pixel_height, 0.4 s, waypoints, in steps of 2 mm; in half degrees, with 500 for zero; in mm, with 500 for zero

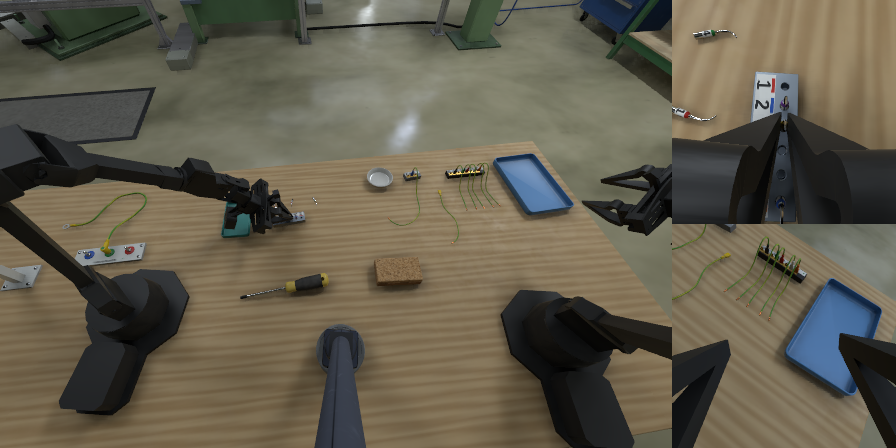R 557 456 371, -34 67 66, 71 -27 65, 66. L -132 629 427, 61 78 12, 20 -1 -98, 4. Camera 1455, 0 84 54, 100 0 0

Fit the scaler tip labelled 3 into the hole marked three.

R598192500500500500500 L287216413500500500515
